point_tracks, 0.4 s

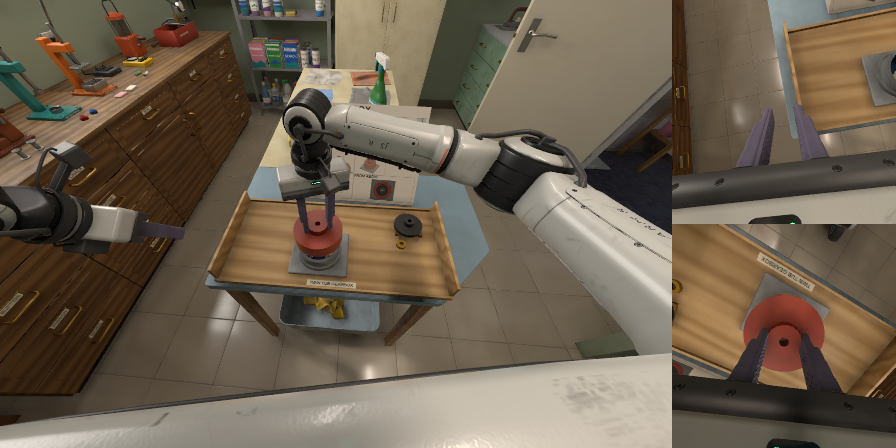R -44 1 535, -1 62 79, -96 20 -17, 45. L -352 18 471, 6 14 99, 99 9 -7, 30. Base. Head -5 52. Camera 573, 0 -61 -79
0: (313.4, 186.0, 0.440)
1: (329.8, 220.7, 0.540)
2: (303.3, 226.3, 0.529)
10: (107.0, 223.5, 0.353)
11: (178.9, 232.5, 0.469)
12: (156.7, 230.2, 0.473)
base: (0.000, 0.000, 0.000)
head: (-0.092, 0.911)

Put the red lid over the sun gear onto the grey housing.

0: (313.3, 189.2, 0.447)
1: (327.9, 223.3, 0.546)
2: (305.9, 228.0, 0.537)
10: (106.9, 223.6, 0.353)
11: (178.9, 232.6, 0.469)
12: (156.7, 230.2, 0.473)
